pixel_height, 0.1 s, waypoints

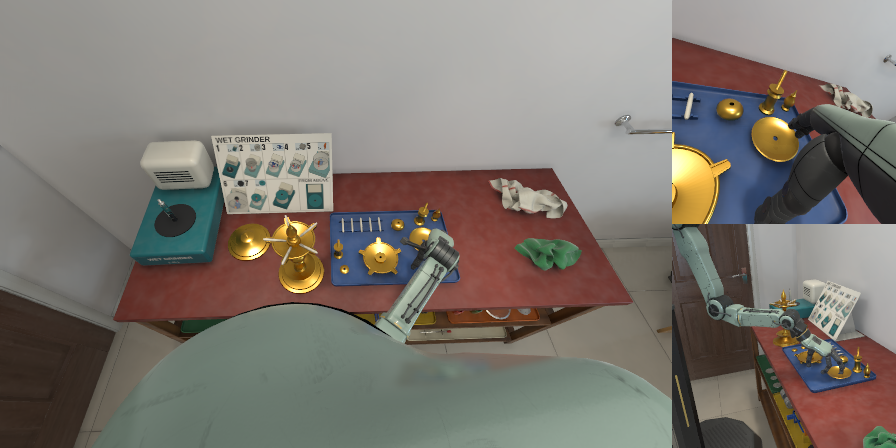R 304 893 466, -11 99 8, 60 0 80, 115, tips 21 -6 148, 29 144 141, 5 142 148, -16 66 145. Base. Head -23 57. Camera 939, 0 84 55, 100 0 0

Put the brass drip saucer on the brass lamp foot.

R424245058500500501500t500500500i500500500m500501500r500501500 B500500500
